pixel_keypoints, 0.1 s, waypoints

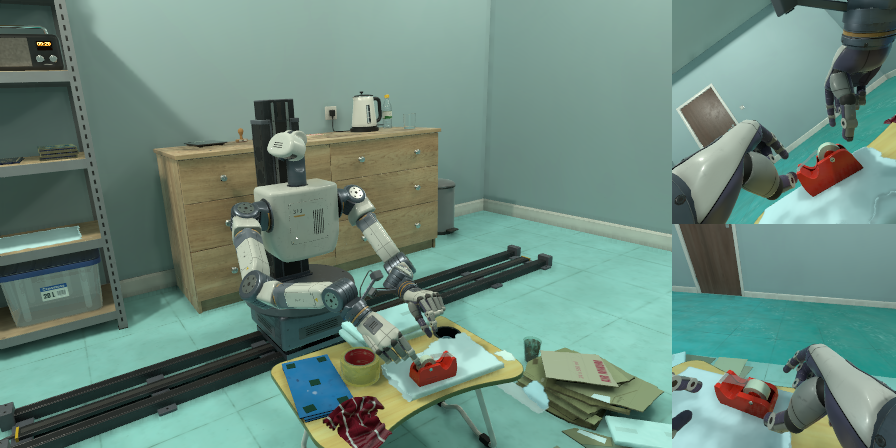R 176 320 1094, 62 73 30, 34 10 -93, 44, tips 15 6 125, 15 86 125, 6 43 74, -10 40 66, -21 39 60. L 252 279 1184, 29 82 -50, -19 56 80, 11, tips 15 -28 125, 15 -65 126, 6 -44 75, -10 -40 66, -22 -39 60. Base. Camera 978, -5 -96 -27

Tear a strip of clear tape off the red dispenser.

R552662519574703514586716520t500504500i500493500m499501500r500500500l500500500 L574611496591674490594669496t500500500i500500500m500500500r500500501l501500500 B500500500
